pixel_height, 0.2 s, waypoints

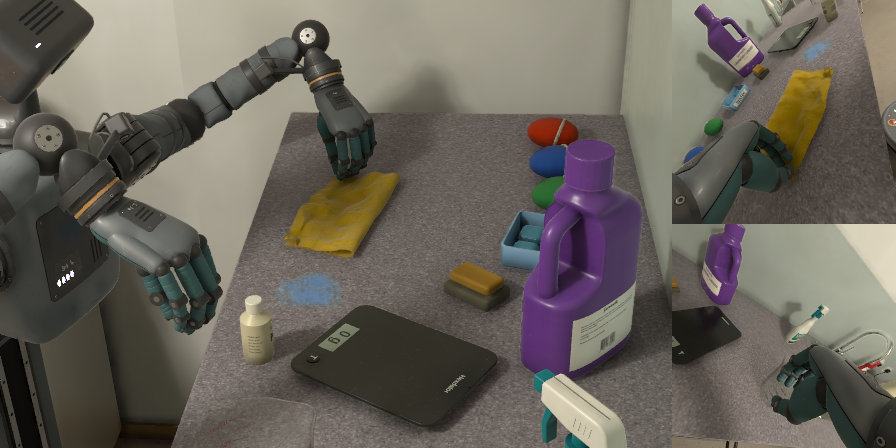R -189 660 970, 10 99 -4, 93 -11 -35, 20, tips 15 29 124, 21 64 125, 4 65 125, -13 65 121, -28 67 110. L -33 858 1656, 0 100 0, -50 0 86, 2, tips 15 -40 124, 21 -58 125, 4 -56 125, -13 -53 122, -28 -55 109. Camera 879, -2 50 86, 100 5 0

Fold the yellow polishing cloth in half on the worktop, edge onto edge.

R184308220500500500501t500500500i500500500m500501500r500500500l500500500 L339155047497499498509t500507501i500495501m500493501r500492500l499493501
